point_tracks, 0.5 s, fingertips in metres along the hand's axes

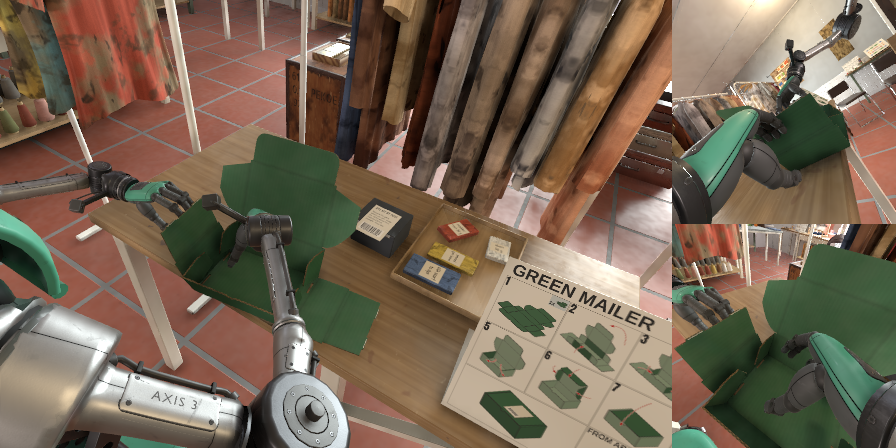R -201 44 826, -51 56 65, 18 -67 72, 80, tips 15 -1 125, 24 95 125, 7 94 126, -10 40 66, -21 39 60. L -361 2 901, 64 72 27, -69 39 61, 63, tips 15 -8 125, 21 -86 125, 4 -86 126, -12 -87 122, -26 -82 111. Base. Camera 714, 7 -75 -66
0: (261.8, 210.4, 0.749)
1: (230.7, 261.3, 0.790)
2: (247.6, 227.7, 0.863)
3 thumb: (0.015, -0.001, 0.125)
4 index: (0.024, 0.095, 0.125)
5 middle: (0.007, 0.094, 0.126)
6 ring: (-0.010, 0.040, 0.066)
7 little: (-0.021, 0.039, 0.060)
10: (137.1, 184.6, 0.869)
11: (169.8, 230.5, 0.926)
12: (186.0, 216.5, 0.875)
13 thumb: (0.015, -0.008, 0.125)
14 index: (0.021, -0.086, 0.125)
15 middle: (0.004, -0.086, 0.126)
16 ring: (-0.012, -0.087, 0.122)
17 little: (-0.026, -0.082, 0.111)
base: (0.000, 0.000, 0.000)

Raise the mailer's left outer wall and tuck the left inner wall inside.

0: (283.8, 228.7, 0.743)
1: (234.7, 262.3, 0.783)
2: (258.7, 230.2, 0.853)
3 thumb: (0.015, 0.000, 0.125)
4 index: (0.024, 0.094, 0.126)
5 middle: (0.007, 0.094, 0.125)
7 little: (-0.021, 0.039, 0.059)
10: (137.2, 184.7, 0.869)
11: (169.8, 230.5, 0.926)
12: (186.0, 216.6, 0.876)
13 thumb: (0.015, -0.008, 0.124)
14 index: (0.021, -0.085, 0.126)
15 middle: (0.004, -0.086, 0.125)
17 little: (-0.027, -0.086, 0.110)
